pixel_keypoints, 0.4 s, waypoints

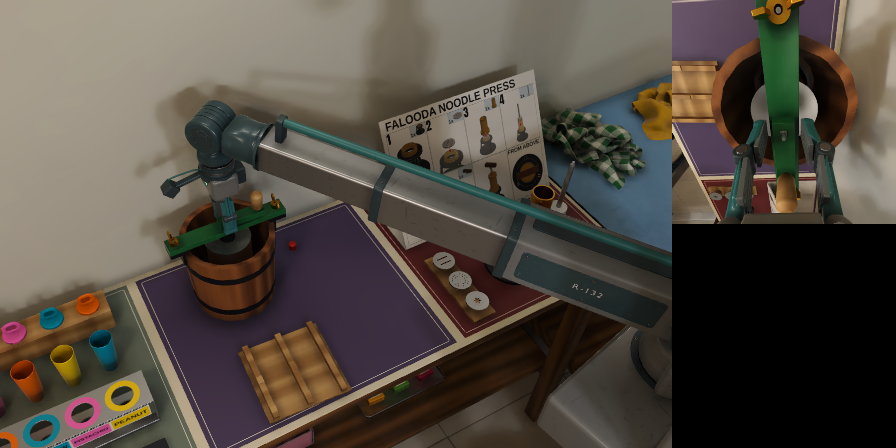R -215 -11 1389, -1 68 73, -48 -65 59, 38. Base. Camera 1234, 1 -68 -73

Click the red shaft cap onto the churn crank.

R391371474403456477391432474 B500500500
